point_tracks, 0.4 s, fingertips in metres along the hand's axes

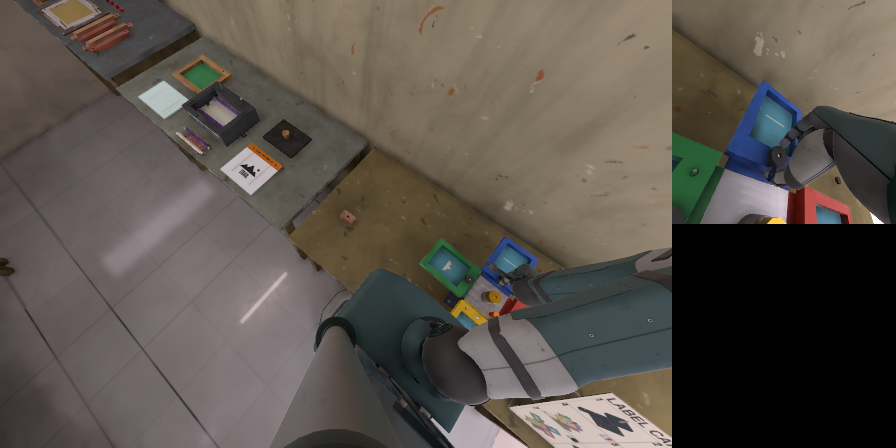R 582 187 767, 4 42 91, 86 -48 18, 22, tips 15 21 124, 15 73 125, 6 43 74. Base. Camera 1725, 0 -36 -93
0: (531.1, 269.5, 0.659)
1: (500.3, 280.8, 0.764)
2: (509.2, 274.4, 0.771)
3 thumb: (0.015, 0.021, 0.124)
4 index: (0.015, 0.073, 0.125)
5 middle: (0.006, 0.043, 0.074)
base: (0.000, 0.000, 0.000)

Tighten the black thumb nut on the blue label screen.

0: (522.8, 264.4, 0.667)
1: (501.2, 281.5, 0.762)
2: (507.6, 272.6, 0.773)
3 thumb: (0.015, 0.020, 0.125)
4 index: (0.015, 0.072, 0.125)
5 middle: (0.006, 0.044, 0.074)
